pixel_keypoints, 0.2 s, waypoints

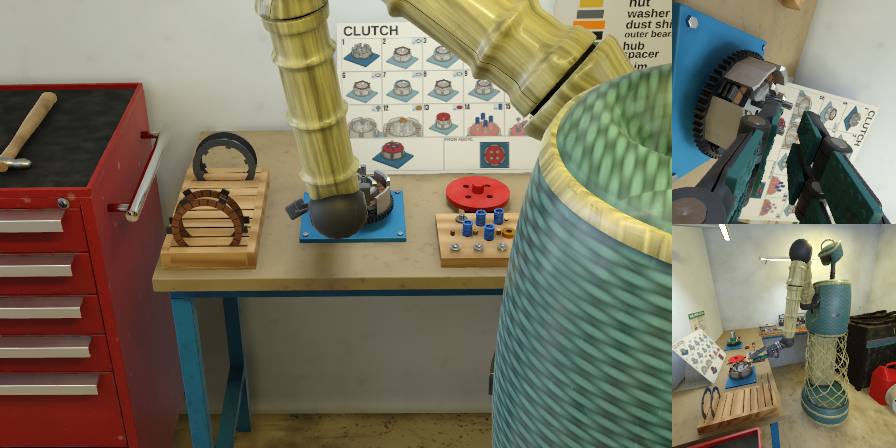R 6 -70 1567, 1 -21 98, -1 -98 -21, 18. Base. Camera 895, -3 -85 -53

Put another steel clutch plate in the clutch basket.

R494425503490439502490406505 B500500500
